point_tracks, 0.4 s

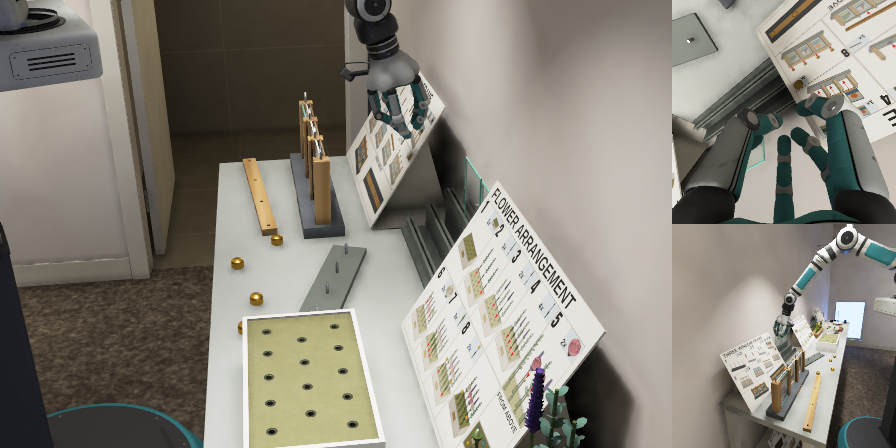R 142 -197 1577, 33 82 46, 94 -35 -6, 17, tips 0 -16 146, 35 -11 147, 10 13 146, -9 13 146, -35 -12 146. Base. Camera 784, -2 -89 -45
0: (388.9, 66.6, 1.521)
1: (398.4, 125.8, 1.578)
2: (416.1, 119.1, 1.576)
3: (0.000, -0.016, 0.146)
4: (0.035, -0.011, 0.147)
5: (0.010, 0.013, 0.146)
6: (-0.009, 0.013, 0.146)
7: (-0.035, -0.012, 0.146)
base: (0.000, 0.000, 0.000)

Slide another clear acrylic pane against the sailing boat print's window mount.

0: (421.1, 79.2, 1.449)
1: (431.6, 140.4, 1.505)
2: (450.2, 133.0, 1.503)
5: (0.010, 0.014, 0.146)
6: (-0.009, 0.014, 0.147)
